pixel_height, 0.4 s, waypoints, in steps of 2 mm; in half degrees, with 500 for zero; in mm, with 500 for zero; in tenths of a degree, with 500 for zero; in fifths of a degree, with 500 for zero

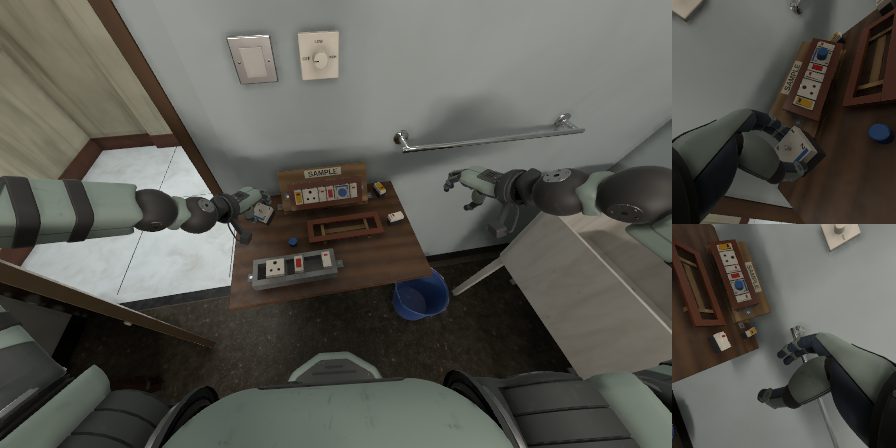R 290 390 364, 6 95 31, -52 -24 82, 49, tips 13 9 105, 20 69 105, 5 70 105, -9 33 55. L -207 478 391, 4 96 27, -40 26 -88, 40, tips 13 -13 104, 20 -66 105, 5 -66 105, -9 -36 47. Base. Head -3 54. Camera 1432, 0 81 59, 100 0 0

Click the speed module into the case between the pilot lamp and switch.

R457195521500500500501t500500500i500501499m500500500r500500500 L269217477508557515485t501480496i499510498m500511497r500500500 B500500500
